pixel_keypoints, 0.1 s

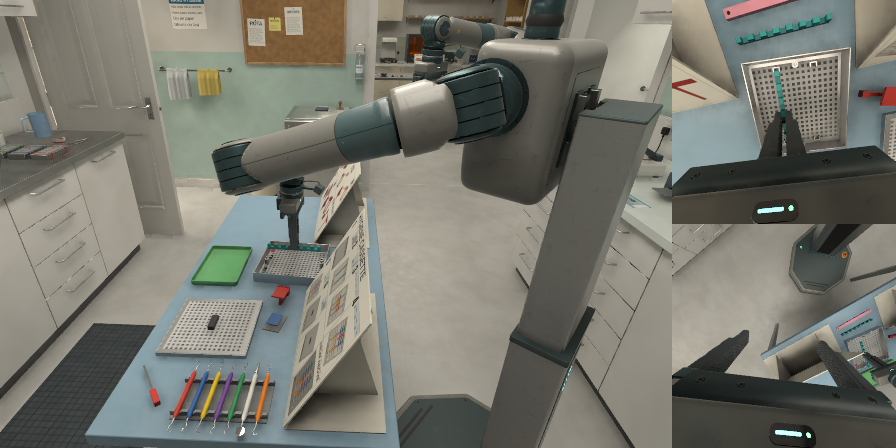R 294 -351 1285, -1 89 46, -67 33 -66, 128. L -129 63 1224, -1 89 46, -11 45 -88, 7. Base. Camera 682, 1 -89 -46

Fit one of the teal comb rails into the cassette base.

R592281500 L457480503458533507459530500 B500500500
